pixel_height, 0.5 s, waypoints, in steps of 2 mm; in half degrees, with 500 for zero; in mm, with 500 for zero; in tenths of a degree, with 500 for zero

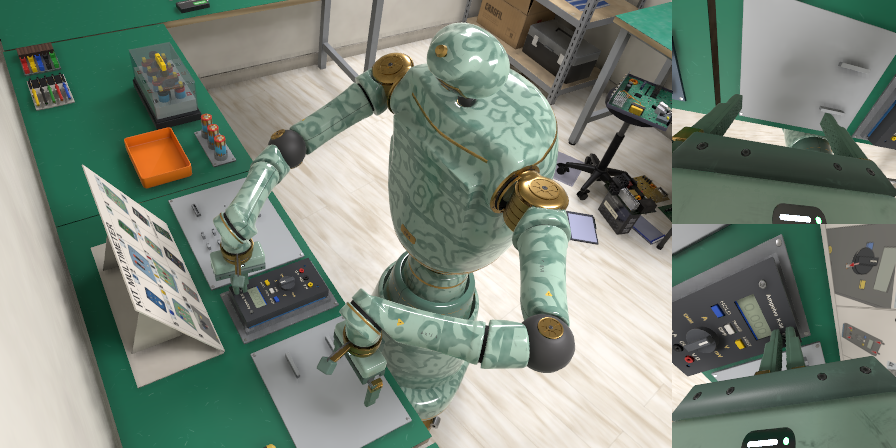R -135 1091 791, 0 100 -1, -93 0 -37, 7. L 117 1026 548, 0 100 0, -48 0 88, 110. Base. Camera 1953, 6 73 68, 100 -8 0

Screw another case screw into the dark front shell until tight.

R239286431501619500493 L353373463499499500500 B500500500
